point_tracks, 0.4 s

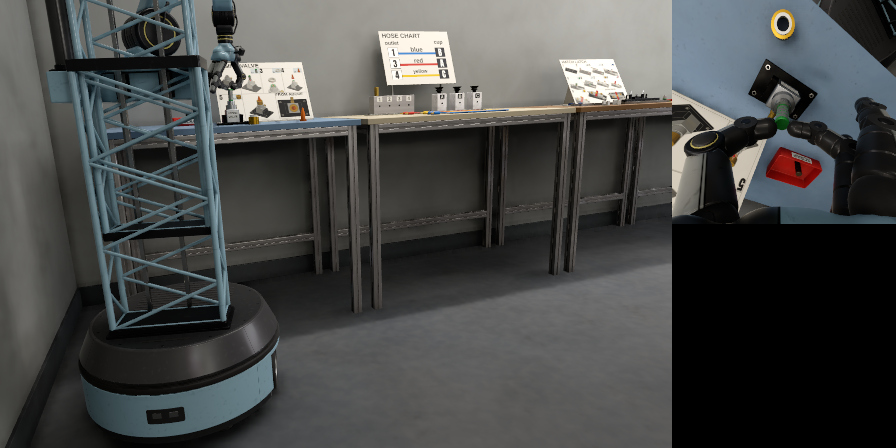R -431 -544 1980, 4 97 24, -65 20 -73, 12, tips 0 -21 158, 30 100 174, 0 14 160, -30 95 177. Base. Camera 922, -4 -97 -24
0: (225.7, 57.3, 1.952)
1: (231.5, 88.5, 1.991)
2: (225.2, 88.5, 1.968)
3: (0.000, -0.021, 0.158)
4: (0.030, 0.100, 0.174)
5: (0.000, 0.014, 0.160)
6: (-0.030, 0.095, 0.177)
base: (0.000, 0.000, 0.000)

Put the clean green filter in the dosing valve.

0: (225.9, 60.8, 1.954)
1: (230.5, 91.8, 1.990)
2: (226.5, 91.9, 1.975)
3: (0.000, -0.016, 0.156)
4: (0.030, 0.100, 0.175)
5: (0.000, 0.007, 0.156)
6: (-0.030, 0.094, 0.177)
base: (0.000, 0.000, 0.001)
